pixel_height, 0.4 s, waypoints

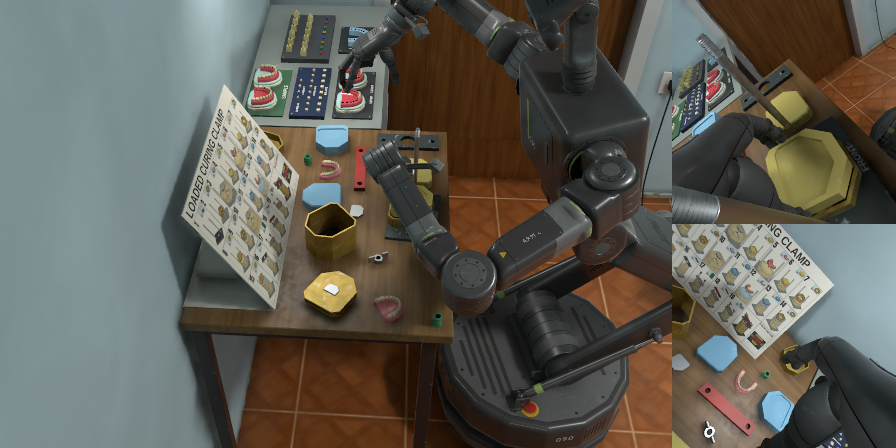R 52 968 1430, 0 100 0, -99 0 -15, 96, tips 15 -10 123, 24 102 126, 6 104 126, -10 40 66, -21 39 60. L 119 1153 1257, 10 100 2, -15 4 -99, 76, tips 15 -2 125, 24 -92 126, 6 -92 125, -10 -42 56, -22 -42 51. Base. Camera 1219, -2 70 71, 100 3 0

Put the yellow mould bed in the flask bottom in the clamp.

R370082251500500500500t500500501i500502500m500500500r500500500l501500499 L401198057500500500485t502462496i499518500m500521497r500501501l500500500
